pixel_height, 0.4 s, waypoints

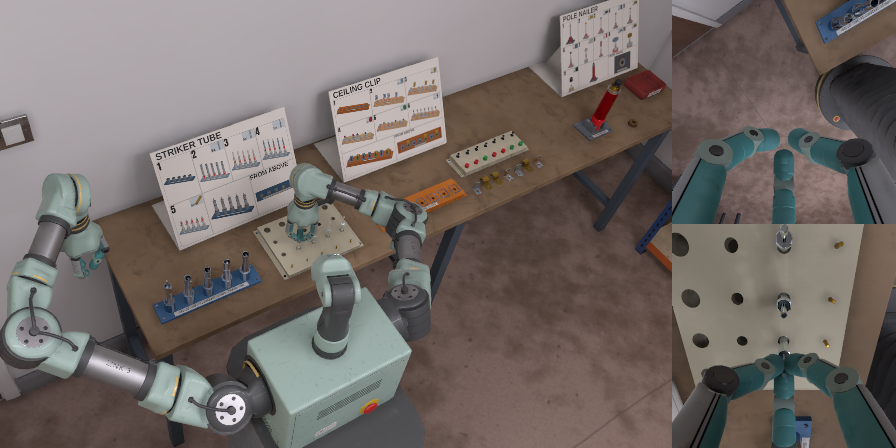R 82 1608 1234, 0 100 0, 3 0 -100, 1, tips 0 -9 147, 8 4 148, -8 5 148. L -389 1298 872, 0 100 0, 85 0 52, 9, tips 0 13 147, 11 -6 146, -11 -6 147. Base. Camera 1687, 9 78 62, 99 -11 0

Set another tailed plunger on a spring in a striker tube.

R300231093500500500499t500504497i493496495m506497496 L085265388500500500501t500501499i500500500m500500500 B500499500
